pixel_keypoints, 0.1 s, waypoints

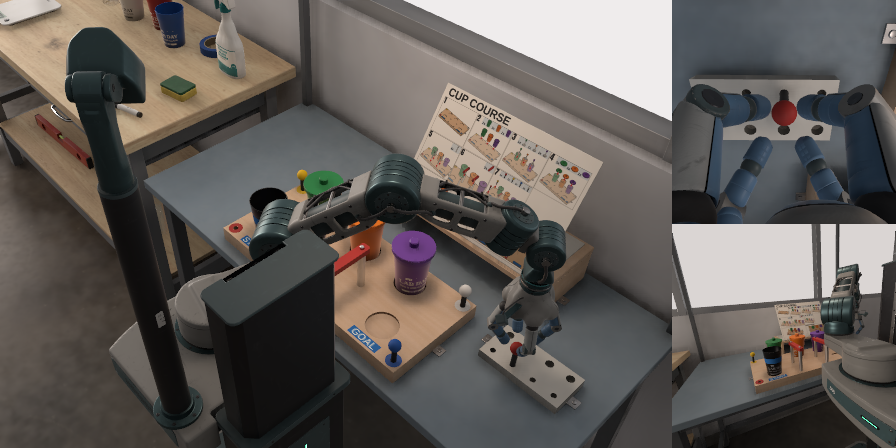R 374 231 1445, 0 73 68, 4 -68 73, 39, tips 0 -29 157, 29 0 157, 0 29 157, -30 0 157. Base. Camera 1226, 0 -74 -68

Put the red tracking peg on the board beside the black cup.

R691615507683688509679660504t500503499i495500498m500495498r504500499 B499500500
